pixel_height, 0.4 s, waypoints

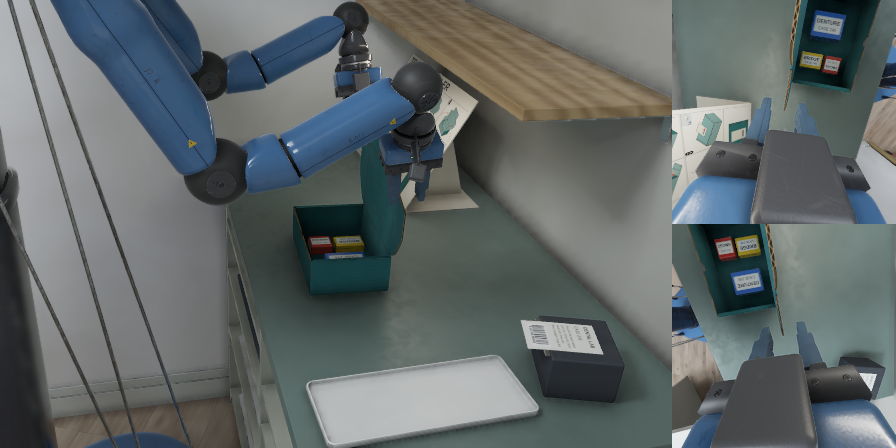R 146 510 1131, 5 93 36, 98 -12 19, 36. L 84 510 1447, 18 93 -32, -98 12 -19, 36. Base. Camera 735, 2 45 89, 100 -5 0

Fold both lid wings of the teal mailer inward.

R402207190500502500500 L363146191500500500500 B500500500
